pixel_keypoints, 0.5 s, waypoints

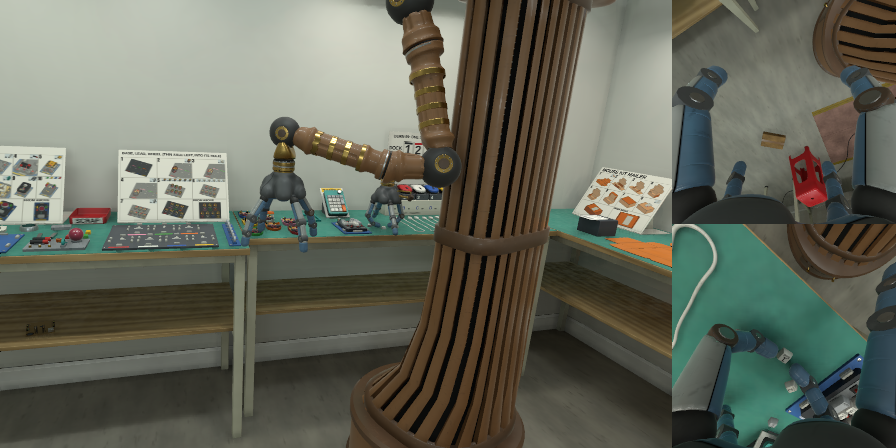R 203 13 1978, -6 97 25, -98 -1 -22, 30, tips 0 -25 163, 146 0 158, 0 25 163, -145 0 159. L -153 32 1292, -7 97 25, 78 -10 62, 195, tips 0 110 179, 110 0 179, 0 -110 179, -110 0 179. Base. Camera 1276, 7 -97 -25

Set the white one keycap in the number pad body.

R549462500551503499543503501t500508501i501500500m500492500r499500499 L446453500 B500500500
